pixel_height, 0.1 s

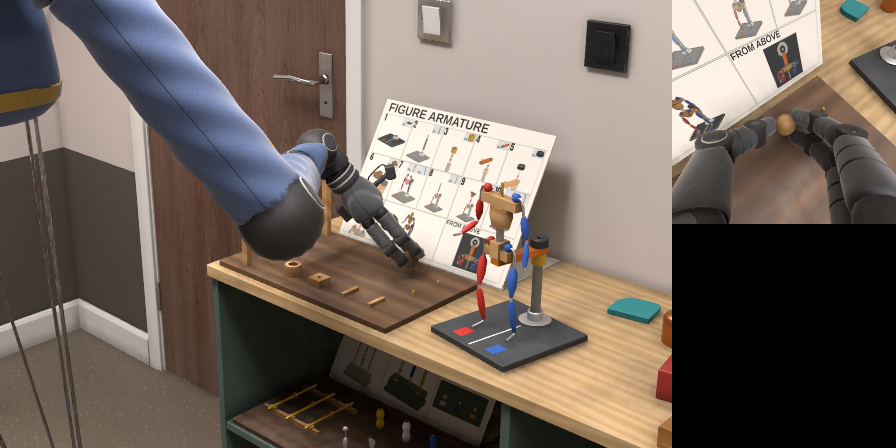R 128 770 1896, 64 77 3, 5 0 -100, 16, tips 0 -21 176, 15 18 178, -15 18 178. Base. Camera 825, 0 35 94, 100 1 0

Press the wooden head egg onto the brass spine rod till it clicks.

R407244066500500500485t500517493i500486495m500489496 B500500500
